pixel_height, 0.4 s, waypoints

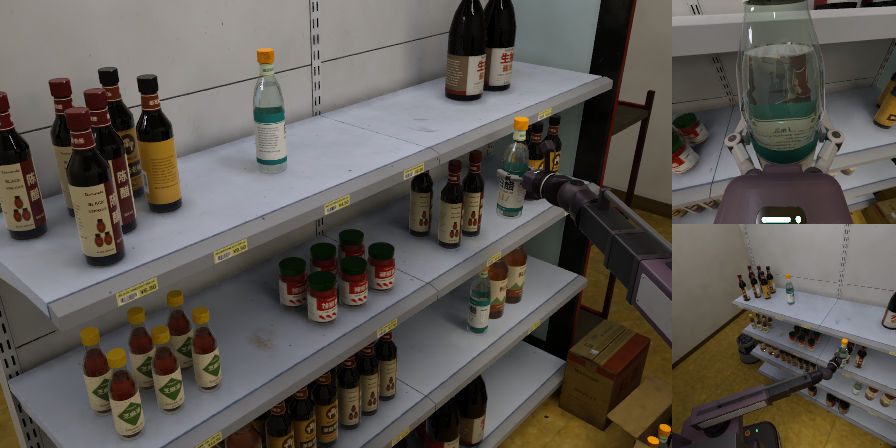R 424 616 1513, -56 -1 83, 83 -1 56, 60. Camera 1247, -1 45 89, 100 1 0

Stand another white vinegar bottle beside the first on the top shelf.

R513126740501500501490
